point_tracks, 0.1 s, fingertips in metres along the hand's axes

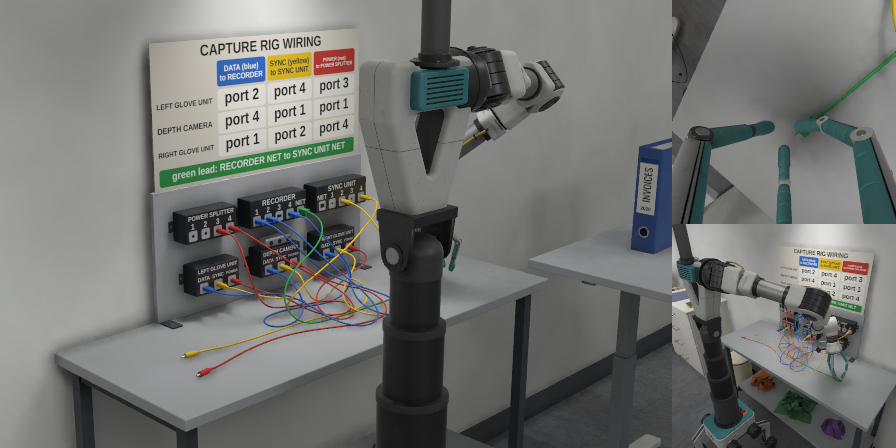R 277 111 2658, 29 87 40, -83 2 55, 28, tips 0 -20 199, 19 11 200, -17 10 199. Base. Camera 843, 1 -97 -26
0: (430.7, 225.7, 2.610)
1: (450.8, 266.1, 2.645)
2: (434.1, 266.0, 2.672)
3 thumb: (0.000, -0.020, 0.199)
4 index: (0.019, 0.011, 0.200)
5 middle: (-0.017, 0.010, 0.199)
base: (0.000, 0.000, 0.000)

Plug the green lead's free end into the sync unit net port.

0: (423.1, 219.7, 2.602)
1: (443.2, 260.4, 2.637)
2: (427.1, 260.3, 2.663)
4 index: (0.018, 0.010, 0.199)
